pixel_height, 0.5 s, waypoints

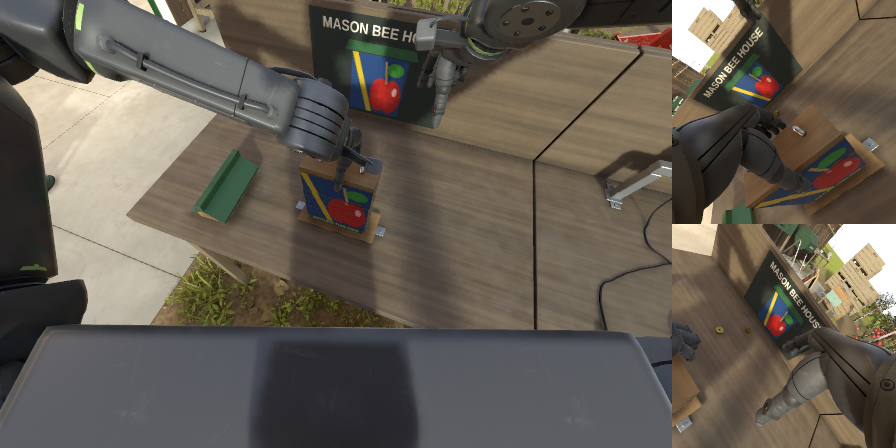R 152 253 363, 0 100 0, 1 0 100, 81, tips 13 -10 103, 20 87 105, 5 89 106, -9 34 56, -18 33 51. L 20 363 316, -1 100 1, -38 0 -93, 73, tips 12 3 105, 18 -82 106, 4 -83 106, -10 -83 102, -23 -82 89. Base. Camera 565, 0 88 47, 100 0 0

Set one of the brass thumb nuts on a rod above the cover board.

R424101304500498500481t500516501i500488500m500488500r500500501l500500500 L345151245500500500499t500500500i500500500m500500500r500499500l500500500 B500500500
